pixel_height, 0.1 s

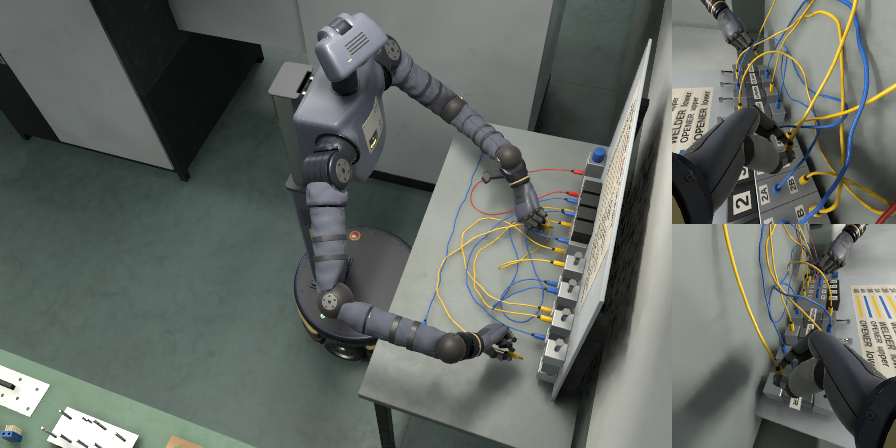R 279 1615 674, 66 70 -29, 41 -1 91, 1, tips 16 35 124, 16 59 126, 7 45 64, -10 43 57, -22 42 52. L 429 1608 1062, 68 70 -22, 31 -1 95, 2, tips 16 -36 124, 16 -59 126, 6 -45 64, -10 -43 57, -22 -41 52. Base. Camera 1689, -9 82 56, 99 11 0

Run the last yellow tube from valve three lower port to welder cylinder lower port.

R515357058500497500499t500508497i501491497m500500499r500501499l500500499 L546229062499505499498t501485495i502515495m500500499r500500500l500500499 B500500500
